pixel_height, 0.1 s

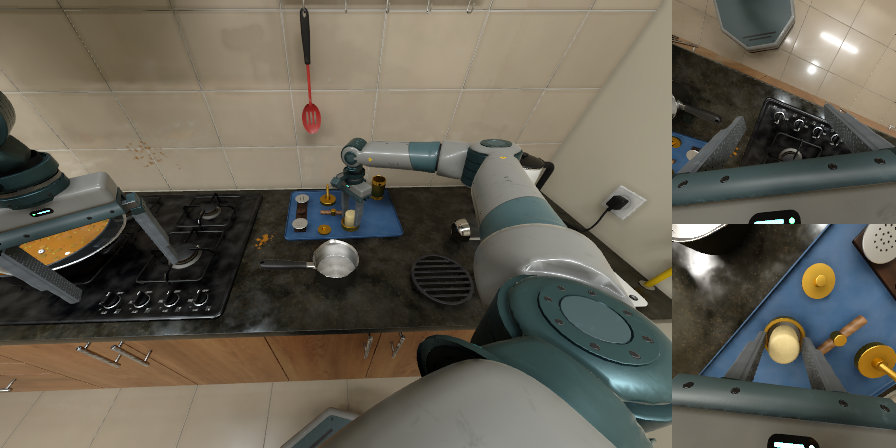R 57 560 628, 0 100 0, -62 0 79, 58. L -357 322 220, 0 100 0, -84 0 -55, 128. Head -33 43. Camera 603, 0 69 73, 100 0 0

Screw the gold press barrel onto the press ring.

R350212064500499500500 L124272281
